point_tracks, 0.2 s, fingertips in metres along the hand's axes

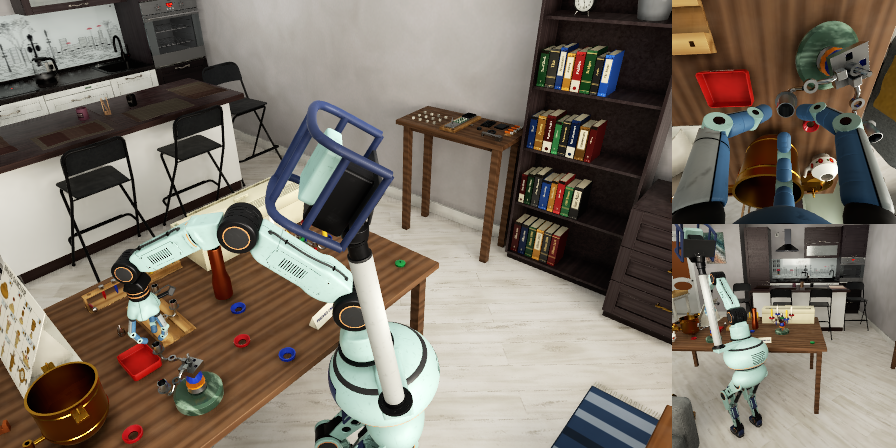R -544 330 1463, 6 86 51, 23 49 -84, 34, tips 0 -24 146, 21 12 146, -22 13 146. Base. Camera 1230, -6 -85 -52
0: (141.4, 302.7, 1.401)
1: (153.0, 327.7, 1.486)
2: (151.4, 340.0, 1.440)
3 thumb: (0.000, -0.024, 0.146)
4 index: (0.021, 0.012, 0.146)
5 middle: (-0.022, 0.013, 0.146)
base: (0.000, 0.000, 0.000)

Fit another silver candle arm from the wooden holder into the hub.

0: (137.5, 297.0, 1.391)
1: (150.0, 322.1, 1.476)
2: (146.4, 335.1, 1.429)
3 thumb: (0.000, -0.026, 0.146)
4 index: (0.022, 0.013, 0.146)
5 middle: (-0.023, 0.013, 0.146)
